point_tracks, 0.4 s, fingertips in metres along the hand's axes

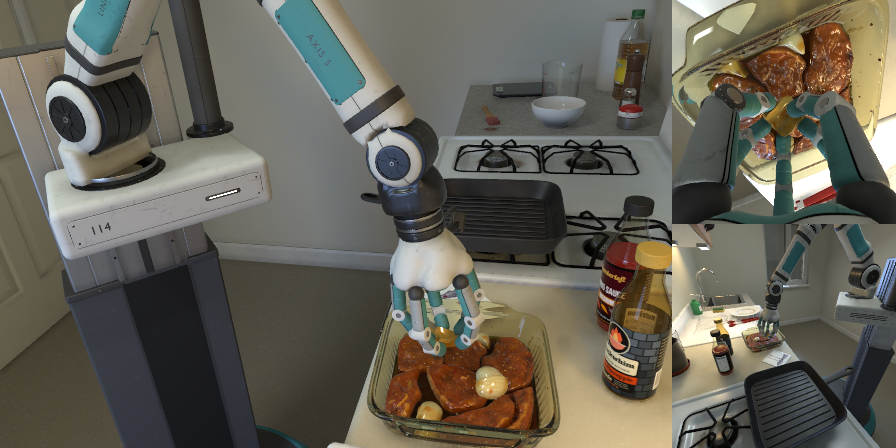R 145 144 705, 27 90 33, 2 34 -94, 35, tips 0 -28 146, 18 -6 144, 14 18 146, -15 20 145, -22 -6 146. Camera 1440, -10 -89 -45
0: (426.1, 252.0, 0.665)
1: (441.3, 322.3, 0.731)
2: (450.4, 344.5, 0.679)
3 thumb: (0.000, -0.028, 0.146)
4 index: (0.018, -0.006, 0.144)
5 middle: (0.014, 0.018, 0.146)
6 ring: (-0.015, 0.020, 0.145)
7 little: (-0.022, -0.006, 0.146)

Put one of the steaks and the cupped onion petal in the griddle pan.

0: (418.1, 245.4, 0.663)
1: (443.0, 318.5, 0.719)
2: (449.3, 333.9, 0.681)
3 thumb: (0.000, -0.025, 0.145)
4 index: (0.017, -0.005, 0.144)
5 middle: (0.011, 0.016, 0.144)
6 ring: (-0.014, 0.019, 0.144)
7 little: (-0.018, -0.006, 0.145)
